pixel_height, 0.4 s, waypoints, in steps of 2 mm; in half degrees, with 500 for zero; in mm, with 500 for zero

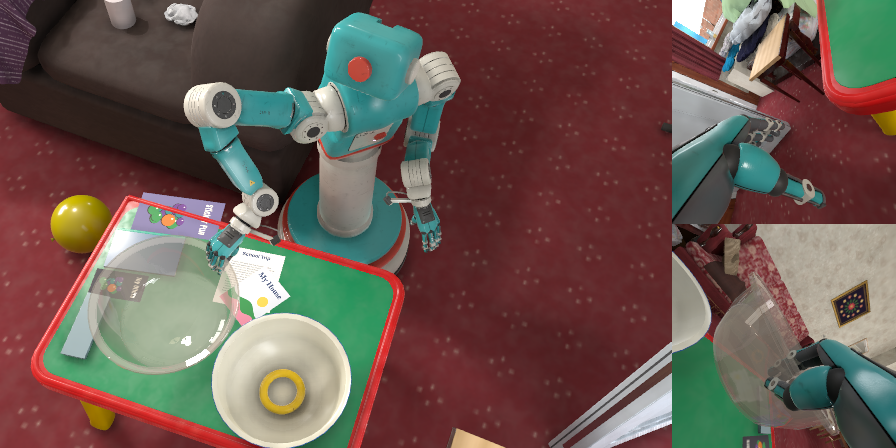R -203 1195 619, -34 88 -33, -51 -46 -72, 0, tips 11 24 81, 15 34 83, 3 31 81, -7 29 80, -17 31 72. L 227 1342 786, 0 100 0, -39 0 92, 63, tips 10 8 81, 14 -69 82, 3 -70 83, -8 -70 80, -19 -69 68. Camera 1838, 2 85 52, 100 -2 0

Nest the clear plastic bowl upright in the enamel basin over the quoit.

R275288320499445504500t498523487i498488494m500496498r500498498l499498499 L419235248500500500500
